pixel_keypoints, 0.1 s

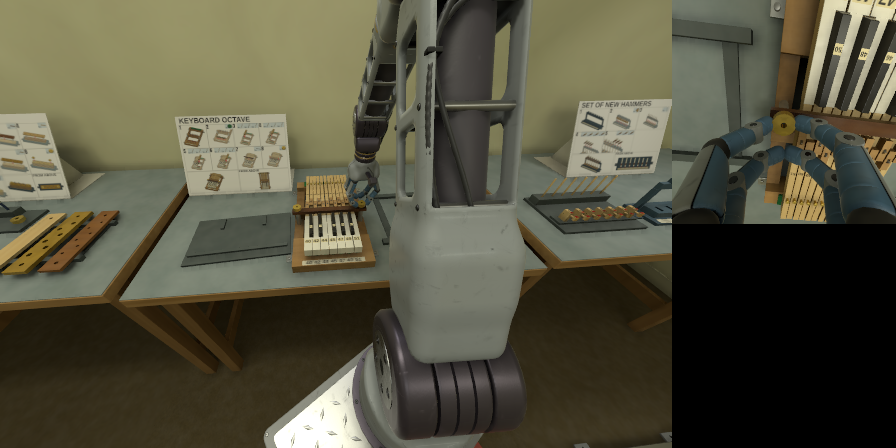R 79 -83 743, -2 70 72, -97 16 -18, 20, tips 18 -18 146, 18 18 147, -18 7 143, -18 -6 143. Base. Head -35 43. Camera 542, 0 -74 -68

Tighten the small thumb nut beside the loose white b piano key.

R527414500529462492522460508t500506499i500491498m500505502r500495502 B500500500
